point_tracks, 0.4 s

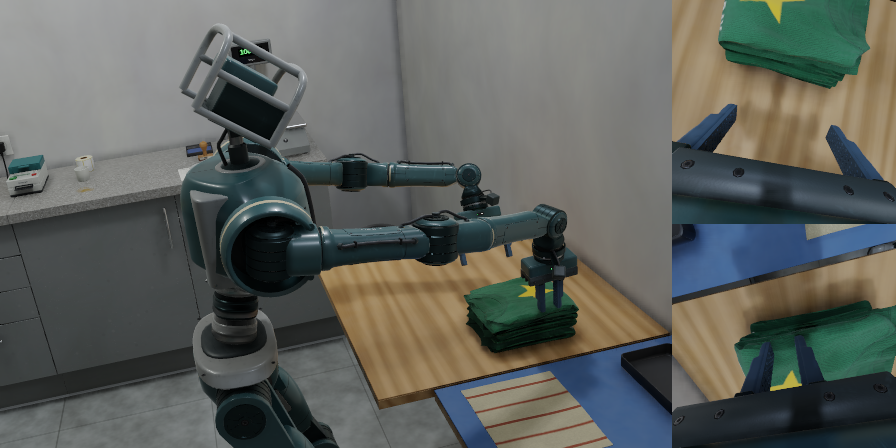R 473 176 1667, 14 88 46, -96 23 -14, 27. L 379 82 1898, 19 98 -10, -97 18 -15, 109. Base. Camera 970, -11 -91 -39
0: (547.8, 256.2, 1.612)
1: (558.2, 299.9, 1.671)
2: (538.6, 305.2, 1.664)
10: (475.2, 209.2, 1.910)
11: (461.0, 260.3, 1.888)
12: (509.3, 250.9, 1.907)
base: (0.000, 0.000, 0.000)

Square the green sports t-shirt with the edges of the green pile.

0: (547.9, 259.5, 1.616)
1: (558.4, 303.1, 1.674)
2: (538.8, 308.3, 1.668)
